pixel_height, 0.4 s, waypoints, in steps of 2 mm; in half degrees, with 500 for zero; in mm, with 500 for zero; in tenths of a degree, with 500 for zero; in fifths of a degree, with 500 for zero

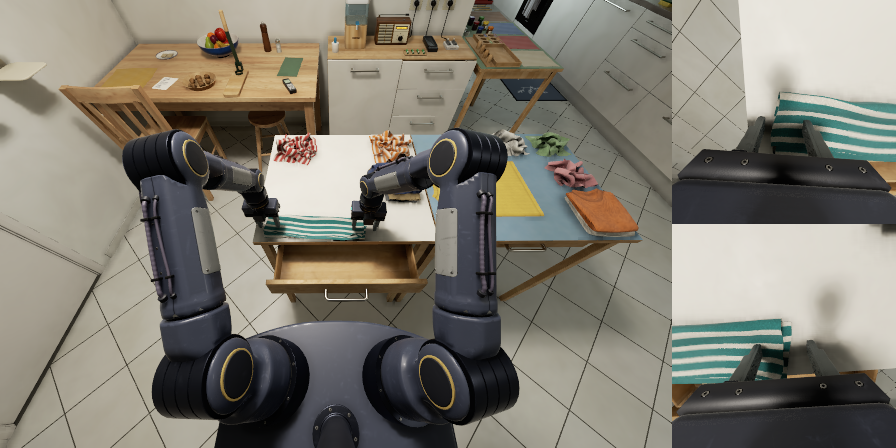R 102 739 482, -4 100 0, 100 4 -3, 64. L -242 739 495, 4 100 0, 100 -4 -3, 53. Base. Head 0 56. Camera 1572, 0 83 56, 100 0 0

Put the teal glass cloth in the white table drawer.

R363226415500500500488 L269223415500500500494 B500500500
